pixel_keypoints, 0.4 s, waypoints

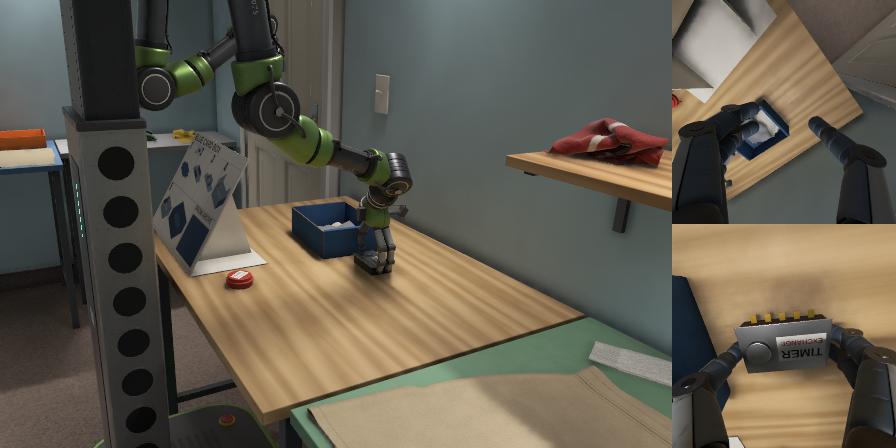R 90 83 1377, -3 95 31, 44 29 -85, 85, tips 0 -51 145, 12 52 147, -12 52 147. L -183 -331 1611, -3 95 32, 33 -29 90, 54, tips 0 36 146, 12 -35 147, -12 -35 146. Base. Camera 537, 3 -95 -32

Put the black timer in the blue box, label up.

R539445487527509484547526492t500521499i500481500m500482500 L435260500442323502428328498t500500500m500500500 B500500500
